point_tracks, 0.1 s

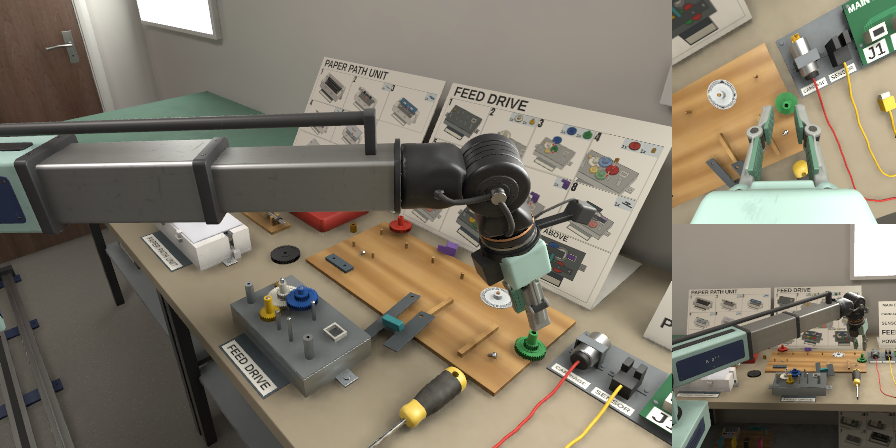R 261 115 640, 40 74 54, 25 47 -84, 27. Base. Camera 512, -4 -87 -50
0: (510.4, 244.6, 0.575)
1: (518.4, 298.0, 0.659)
2: (539.2, 319.7, 0.620)
base: (0.000, 0.000, 0.000)

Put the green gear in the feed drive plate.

0: (516.2, 248.7, 0.577)
1: (523.7, 301.4, 0.661)
2: (544.8, 323.2, 0.621)
